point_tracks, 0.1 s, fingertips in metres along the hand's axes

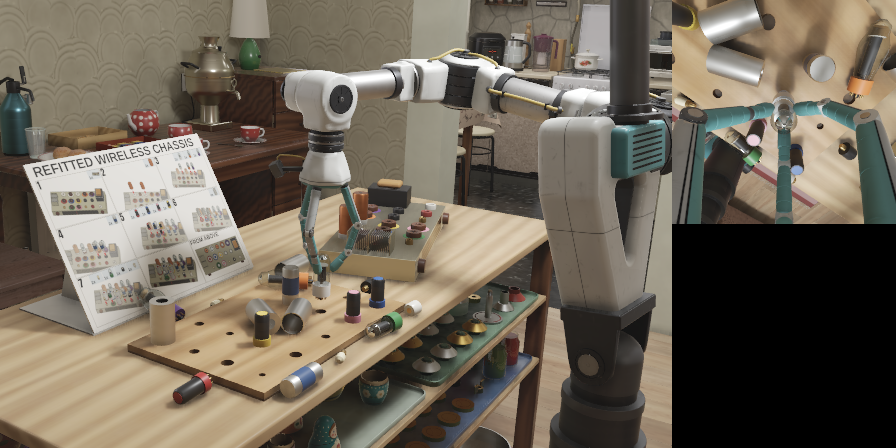R -24 71 1370, -4 96 27, 38 -24 89, 23, tips 0 -18 198, 15 9 199, -15 9 199. Base. Camera 548, 3 -96 -28
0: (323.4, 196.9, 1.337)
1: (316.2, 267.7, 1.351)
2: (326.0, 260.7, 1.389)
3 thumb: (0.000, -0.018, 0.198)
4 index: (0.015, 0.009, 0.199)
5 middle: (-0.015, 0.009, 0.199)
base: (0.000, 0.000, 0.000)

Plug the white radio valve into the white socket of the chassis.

0: (325.0, 162.5, 1.325)
1: (319.5, 233.2, 1.345)
2: (325.9, 229.2, 1.370)
3 thumb: (0.000, -0.004, 0.194)
4 index: (-0.005, -0.003, 0.191)
5 middle: (0.005, -0.002, 0.191)
